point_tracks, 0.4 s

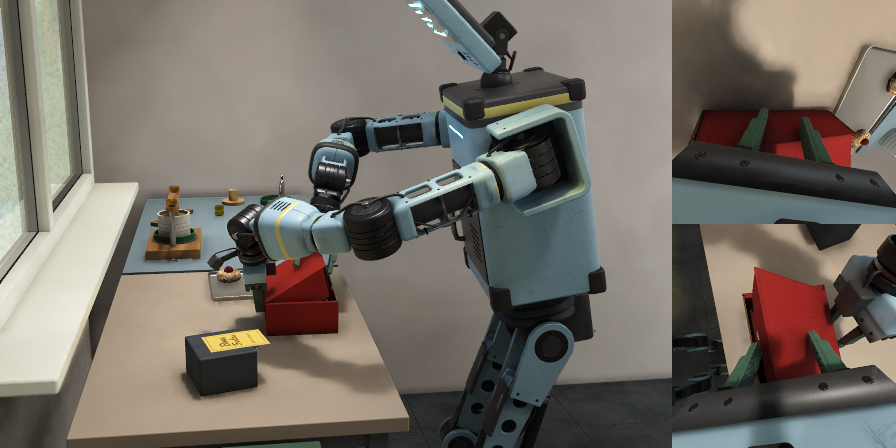R -51 92 1891, -18 95 -26, -96 -24 -18, 66. L -172 168 1890, 5 79 61, -10 -60 79, 44. Base. Camera 703, 0 -97 -26
0: (322.4, 213.6, 1.923)
1: (330.7, 268.4, 1.899)
2: (293.9, 259.7, 1.884)
10: (252.8, 256.7, 1.818)
11: (258.2, 288.4, 1.916)
12: (258.9, 307.5, 1.865)
base: (0.000, 0.000, 0.000)

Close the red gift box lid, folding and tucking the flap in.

0: (320.8, 222.1, 1.928)
1: (333.2, 276.1, 1.905)
2: (296.0, 270.5, 1.891)
10: (252.6, 256.9, 1.818)
11: (258.2, 288.6, 1.916)
12: (258.9, 307.7, 1.865)
